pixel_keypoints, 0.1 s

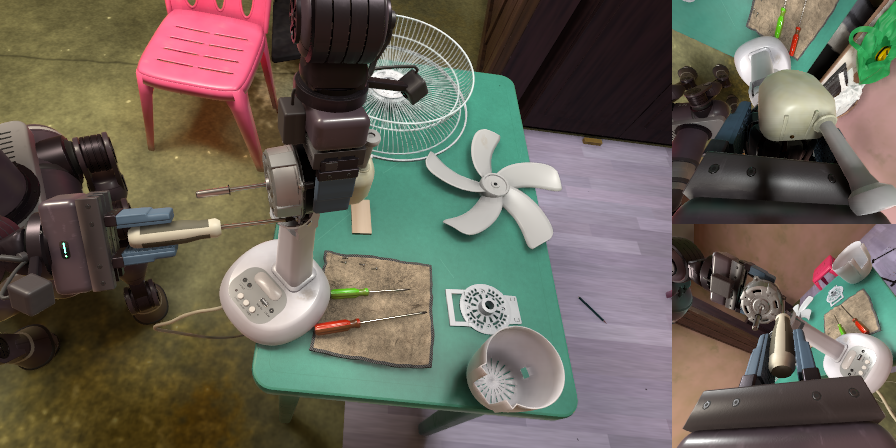R -186 9 467, 96 -12 24, 6 97 23, 25. L -17 -55 491, -12 68 72, 28 72 -63, 74. Camera 1447, 10 -51 -86

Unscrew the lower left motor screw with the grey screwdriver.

R219530509341494522342520488 L487279488478467489463393481
